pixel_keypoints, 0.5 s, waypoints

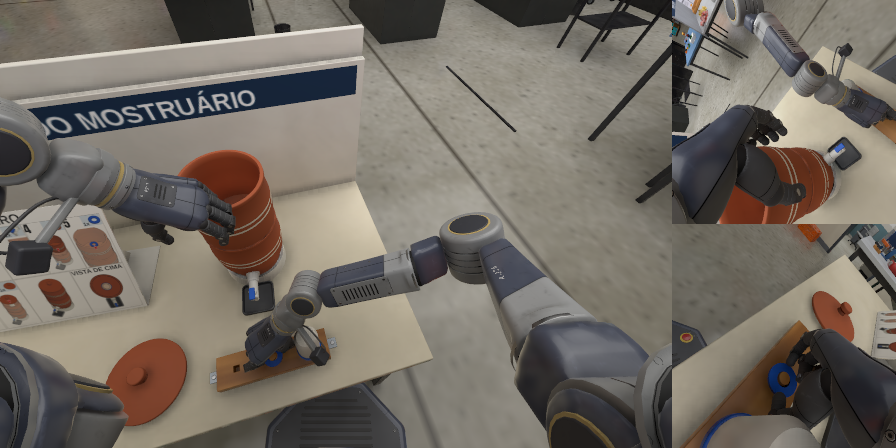R -146 307 648, 0 58 81, -87 41 -29, 23, tips 17 20 107, 17 73 108, 6 44 67, -9 40 60, -21 39 54. L -227 23 452, -16 43 89, -98 3 -19, 68, tips 15 -5 124, 21 -88 125, 4 -88 125, -13 -89 121, -28 -91 109. Base. Head 0 54. Camera 737, 0 -58 -81

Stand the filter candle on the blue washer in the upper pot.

R425674486441689484430698491t500507498i501493498m500501495r499501498l500502497 L331469487329526489391523491t500500500i500500500m500500500r500501500l500500500 B500500500
